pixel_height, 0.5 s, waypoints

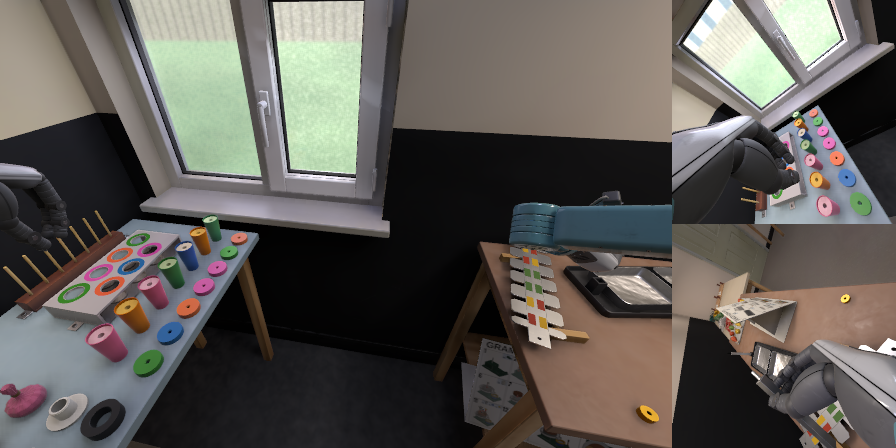R 525 323 408, 76 -1 65, 46 72 -52, 7, tips 15 35 124, 22 57 125, 5 56 125. L -411 240 298, 0 100 0, 10 0 -100, 10, tips 15 -35 125, 21 -59 125, 4 -59 125. Base. Head -6 36. Camera 563, 0 59 81, 100 0 0

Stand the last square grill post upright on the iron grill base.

R624236213480458452493t501517494i499492497m500489494 L046235323500500500501t500500500i500500500 B500500500
